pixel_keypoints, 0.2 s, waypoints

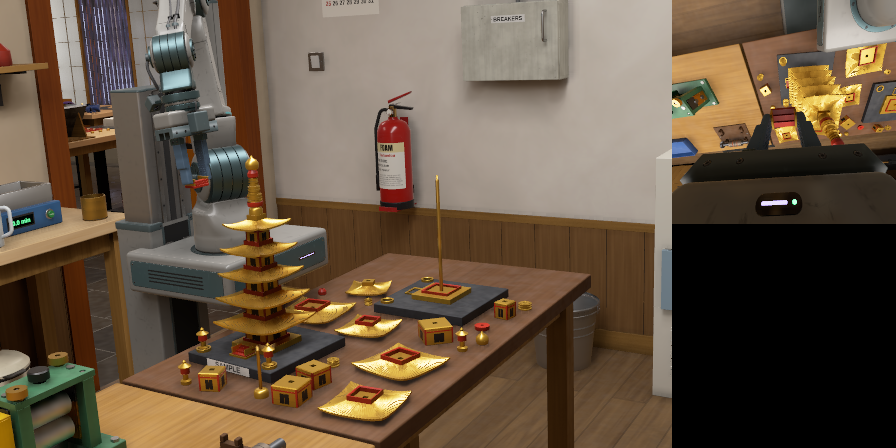R -255 -88 1663, 17 98 13, 61 -21 76, 35. Base. Camera 631, -6 -97 -22

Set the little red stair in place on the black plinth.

R365282506368381508386376504 B500500500
